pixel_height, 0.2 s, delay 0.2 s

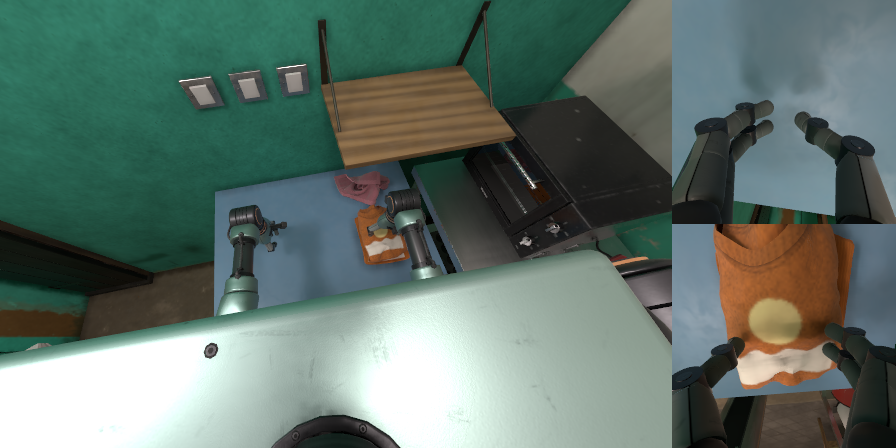R 175 756 337, -1 100 9, 99 0 17, 83, tips 0 -50 145, 12 49 146, -12 49 147. L -233 796 327, 6 99 15, 16 14 -98, 21, tips 0 20 145, 12 -19 147, -12 -19 147. Base. Head -10 64. Camera 866, 0 90 44, 100 0 0

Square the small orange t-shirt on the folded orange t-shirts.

R380223106507500501501t500500500i500500500m500500500 L273237070500500500499t500500501i500500500m500500500 B500500500
